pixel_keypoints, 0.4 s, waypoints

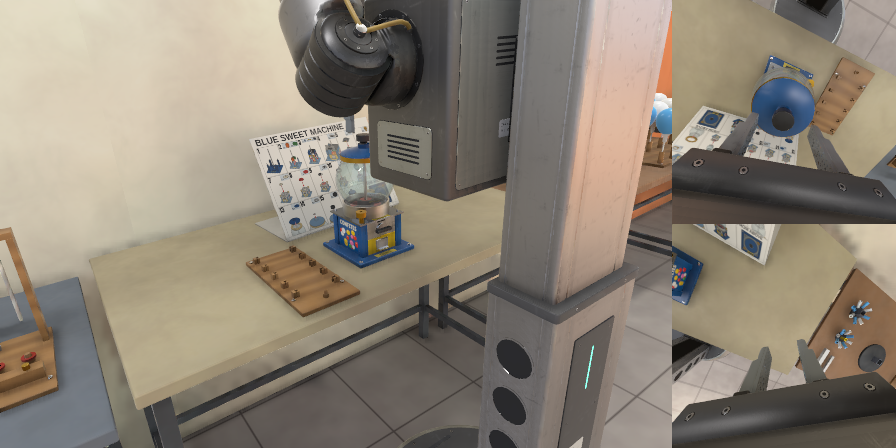R 372 -396 1222, 3 83 56, 23 -55 80, 37. L 61 -231 1040, 6 93 37, -73 30 -61, 70. Base. Camera 497, -7 -92 -37

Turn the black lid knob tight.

R641211499 L523247430512343410539328454
